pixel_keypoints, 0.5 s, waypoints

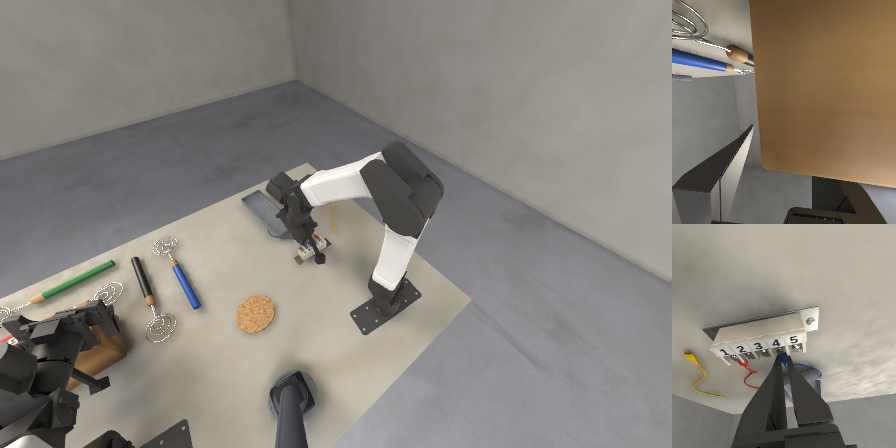R -105 55 761, -25 36 90, -78 48 -41, 9. L -528 194 525, -42 -54 73, -90 14 -42, 75. Camera 642, 0 -65 -76

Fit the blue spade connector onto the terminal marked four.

R472506498468523495464528500 L232716500
